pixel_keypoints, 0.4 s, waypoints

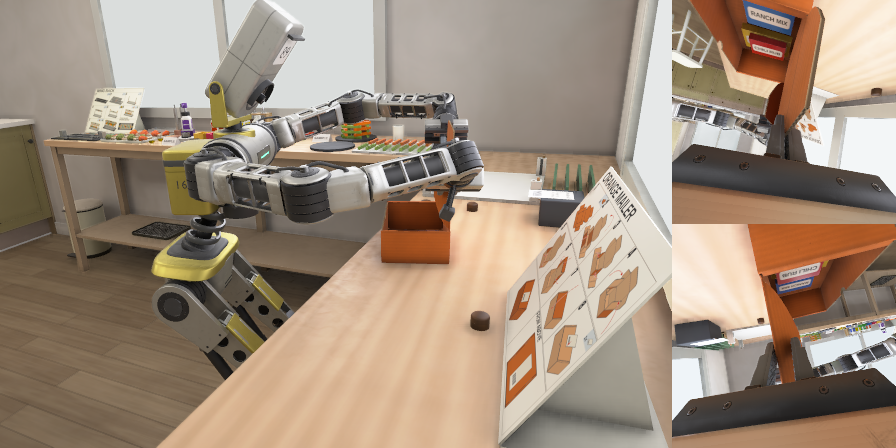R 249 -76 1086, 9 19 98, -100 -1 10, 21. L 284 -175 1241, -12 76 -64, 99 2 -15, 2. Base. Camera 466, -4 -94 -33

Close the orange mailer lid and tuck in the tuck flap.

R622424503617447504608447502 L608353499619396497600396500
